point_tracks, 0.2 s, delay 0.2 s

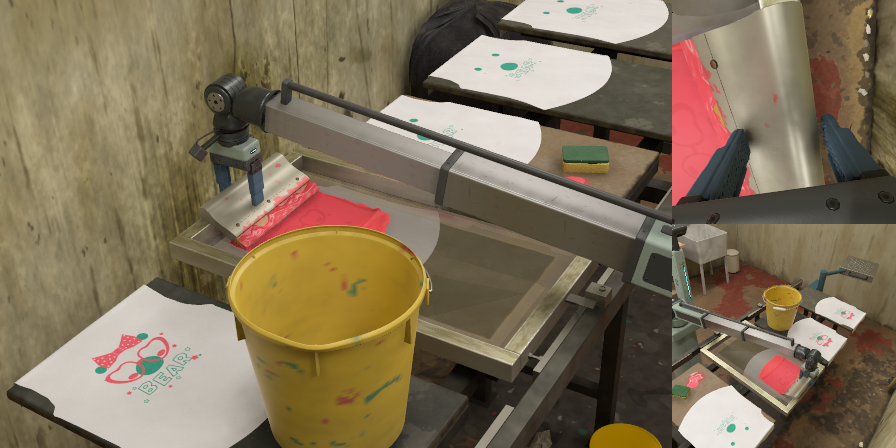R -191 -62 2030, 8 84 53, -82 -24 51, 72. Camera 1091, -6 -84 -54
0: (232.4, 139.3, 1.967)
1: (258.3, 197.4, 2.007)
2: (223.0, 187.0, 2.054)

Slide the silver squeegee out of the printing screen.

0: (232.4, 139.2, 1.966)
1: (250.5, 194.9, 2.017)
2: (230.5, 189.1, 2.043)
